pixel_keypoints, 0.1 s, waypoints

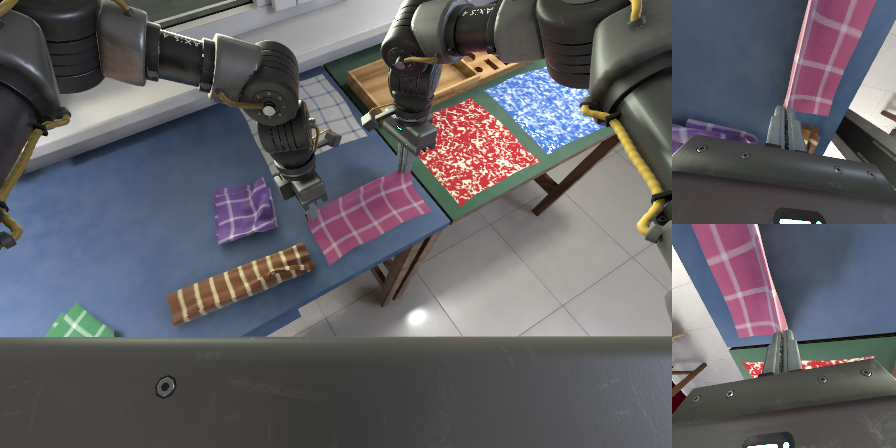R 151 -128 728, 7 63 77, -48 -66 58, 2. L -51 -25 673, 13 60 79, 48 66 -58, 2. Base. Head 0 62. Camera 1412, 0 -47 -88

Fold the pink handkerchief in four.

R567344531565416529557405532 L458416535474484531468471535 B500500500 E499500
